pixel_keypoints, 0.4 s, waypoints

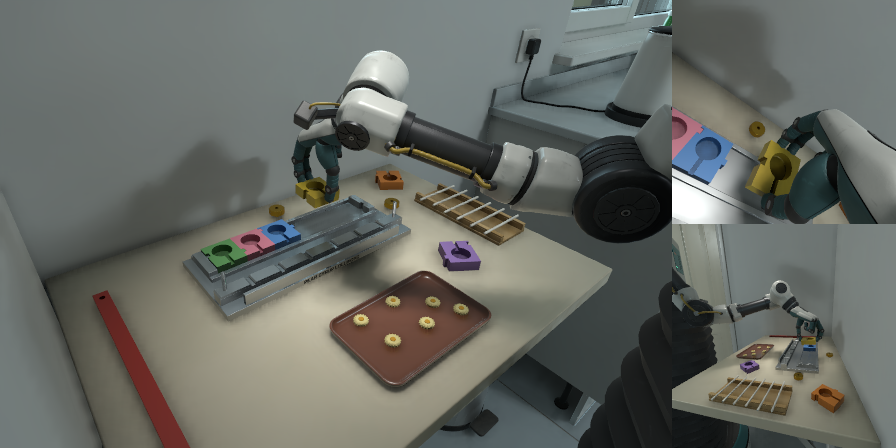R -33 -66 734, -6 82 57, -61 -48 63, 52, tips 15 11 124, 23 78 125, 6 79 125, -10 43 56, -22 41 51. Base. Camera 425, 2 -85 -53

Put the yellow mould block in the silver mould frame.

R486338500493450506474428493t501523496i499488498m500489497r500500500l501499501 B513504514
